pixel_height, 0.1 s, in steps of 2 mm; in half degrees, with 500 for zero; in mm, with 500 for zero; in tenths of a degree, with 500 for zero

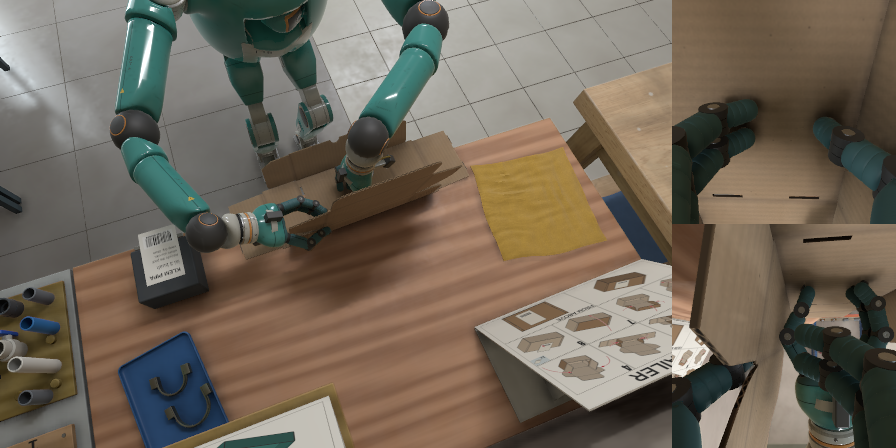R -25 788 312, 85 44 28, -32 2 95, 24, tips 0 -26 146, 12 15 146, -12 14 147. L 41 845 394, -10 99 -2, 34 1 -94, 39, tips 0 29 145, 12 -26 146, -12 -28 147. Base. Camera 1646, 1 93 36, 100 -1 0

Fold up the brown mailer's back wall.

R322220426502496498494t500503499i500496500m500495500 L349198395500500501504t500504501i500500502m500500500 B500500500
